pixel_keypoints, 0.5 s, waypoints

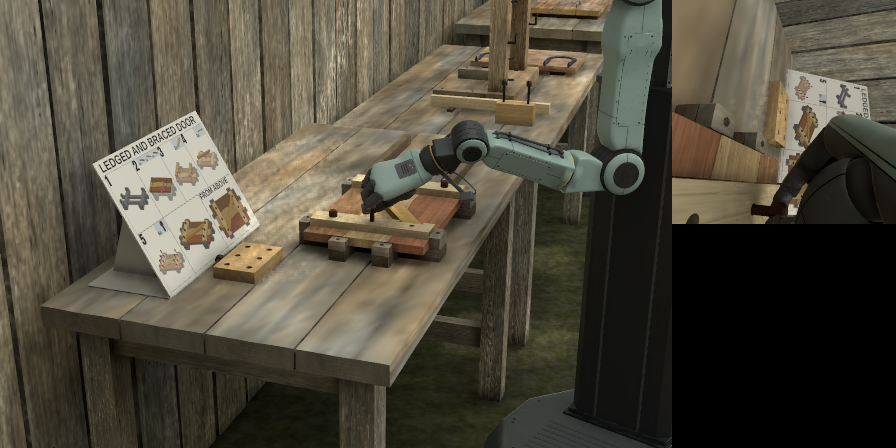R 80 -36 2239, -40 43 81, -86 12 -49, 3, tips 19 41 148, 22 70 150, 8 54 76, -13 52 68. Base. Camera 870, -1 -93 -36

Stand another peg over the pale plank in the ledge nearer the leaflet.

R561441501539479501532480502t506523492i504476490m500499500r500500500 B500500500
